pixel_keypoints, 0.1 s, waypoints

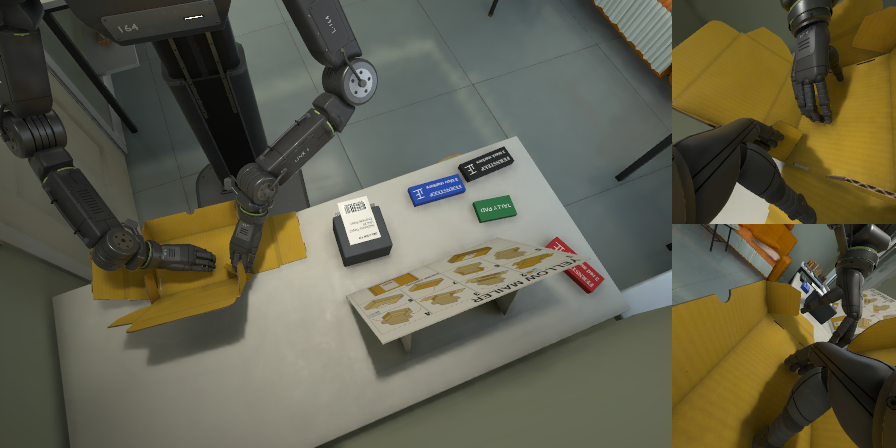R -356 93 1008, 4 39 92, 98 -18 4, 81, tips 12 -11 102, 17 89 104, 3 88 105, -11 90 102, -23 88 86. L -216 60 980, -1 39 92, 40 -84 36, 81, tips 13 11 103, 19 -89 104, 2 -89 105, -11 -90 102, -24 -87 86. Base. Camera 1740, 0 -39 -92

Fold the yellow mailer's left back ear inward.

R340532514339562512378550514t493506501i501500499m501502502r500501500 L386522511407519510391576510t500500499i500499499m501499500r500500500l500499500 B500500500
